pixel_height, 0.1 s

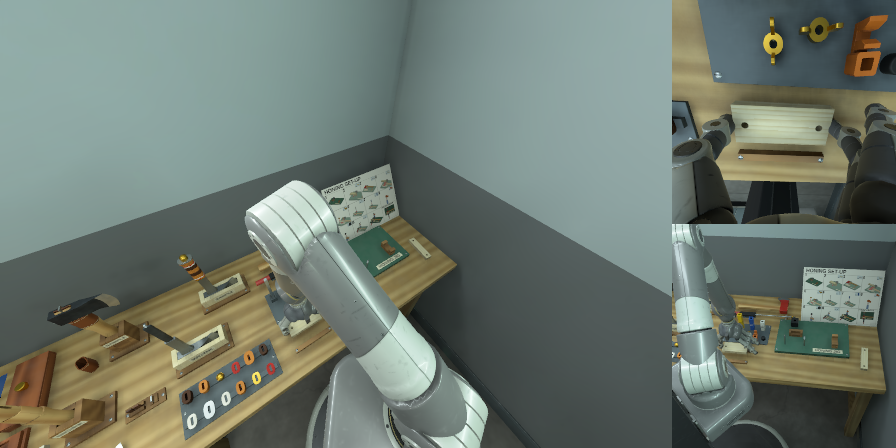R -123 883 320, 1 100 0, 84 -1 55, 124, tips 0 -77 176, 30 110 169, 0 70 178, -30 110 169. Base. Camera 917, 0 73 68, 100 0 0

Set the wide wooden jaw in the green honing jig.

R303319033500500500485t500520502i500493504m500469500r500493504 B500500500
